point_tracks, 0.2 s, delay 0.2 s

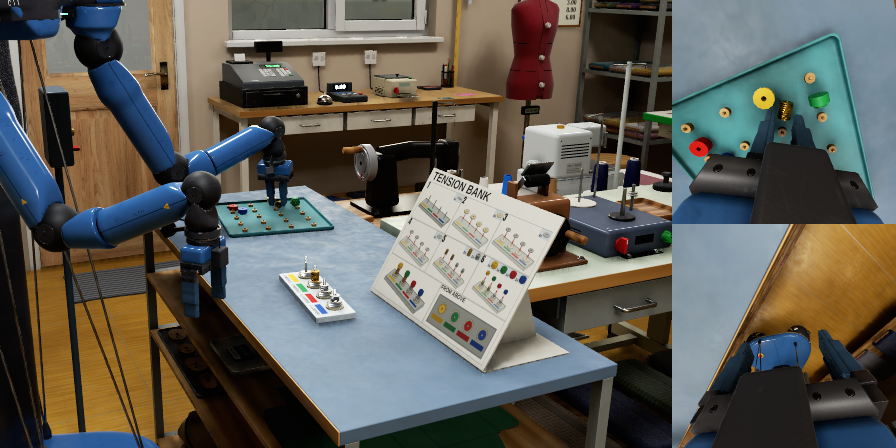R -255 151 1578, -1 96 29, -36 27 -90, 94. L -171 -69 2373, 4 88 47, 97 9 -24, 27. Base. Camera 652, 1 -96 -29
0: (202.3, 242.0, 1.543)
1: (218.7, 290.3, 1.629)
2: (189.5, 310.9, 1.527)
10: (273.7, 162.1, 2.316)
11: (284.3, 200.0, 2.367)
12: (269.3, 198.8, 2.378)
base: (0.000, 0.000, 0.000)

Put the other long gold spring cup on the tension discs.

0: (202.3, 242.1, 1.543)
1: (218.7, 290.4, 1.629)
2: (189.5, 310.9, 1.527)
10: (273.7, 165.0, 2.317)
11: (281.6, 202.5, 2.371)
12: (272.1, 201.6, 2.378)
